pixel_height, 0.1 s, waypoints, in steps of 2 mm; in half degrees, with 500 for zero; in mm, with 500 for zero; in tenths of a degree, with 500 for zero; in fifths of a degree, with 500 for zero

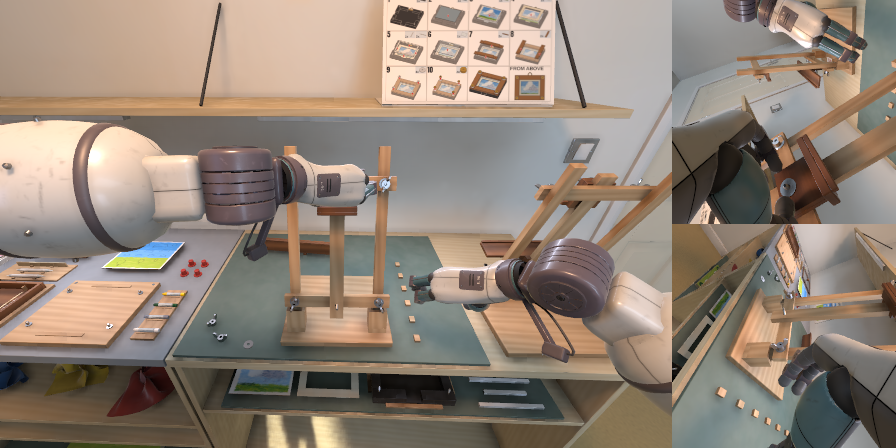R 238 437 427, 15 81 57, -96 -3 29, 78, tips 21 9 153, 34 107 155, 9 107 154. L 3 198 506, 0 26 96, -100 0 0, 20, tips 24 -30 134, 25 -86 135, 9 -54 93. Base. Head 0 30. Camera 1443, 0 50 87, 100 0 0

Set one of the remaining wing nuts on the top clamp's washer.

R444298504500500500501t500500500i500500500m500500500 L337183626502500500501t500500500i500500500m500500500 B501500500 E498502
